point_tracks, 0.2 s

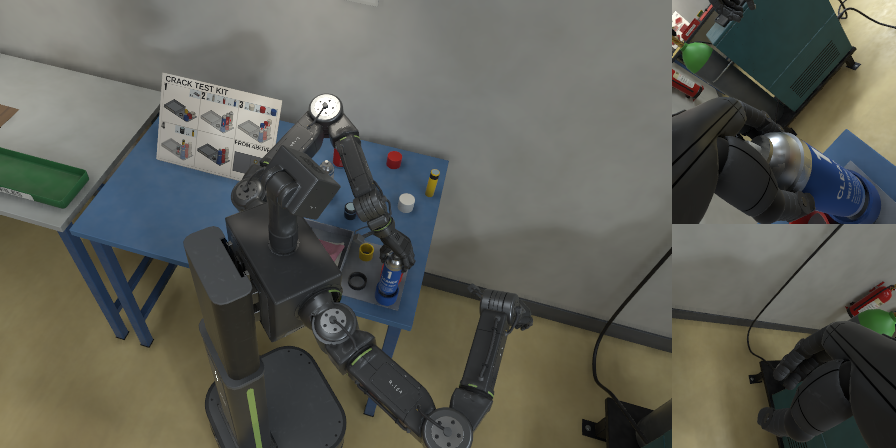R 415 242 1309, -5 63 78, 86 -36 35, 27, tips 13 20 104, 17 59 105, 3 59 105, -10 59 102, -23 61 92. L 156 109 1448, -6 63 78, -90 -37 23, 45, tips 13 -12 104, 18 -70 105, 3 -69 105, -11 -63 102, -23 -64 92. Base. Camera 1356, 6 -63 -78
0: (519.8, 296.0, 1.216)
1: (496.8, 325.5, 1.301)
2: (511.1, 317.4, 1.318)
3: (0.013, 0.020, 0.104)
4: (0.017, 0.059, 0.105)
5: (0.003, 0.059, 0.105)
6: (-0.010, 0.059, 0.102)
7: (-0.023, 0.061, 0.092)
10: (399.5, 236.2, 1.355)
11: (381.5, 258.5, 1.455)
12: (403.6, 267.8, 1.441)
13: (0.013, -0.012, 0.104)
14: (0.018, -0.070, 0.105)
15: (0.003, -0.069, 0.105)
16: (-0.011, -0.063, 0.102)
17: (-0.023, -0.064, 0.092)
base: (0.000, 0.000, 0.000)

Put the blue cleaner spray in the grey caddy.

0: (519.9, 296.2, 1.216)
1: (496.8, 325.7, 1.301)
2: (511.2, 317.5, 1.318)
10: (400.5, 237.3, 1.362)
11: (385.1, 260.4, 1.461)
12: (402.0, 267.7, 1.450)
13: (0.015, -0.041, 0.097)
14: (0.017, -0.051, 0.102)
15: (0.004, -0.056, 0.102)
16: (-0.011, -0.062, 0.102)
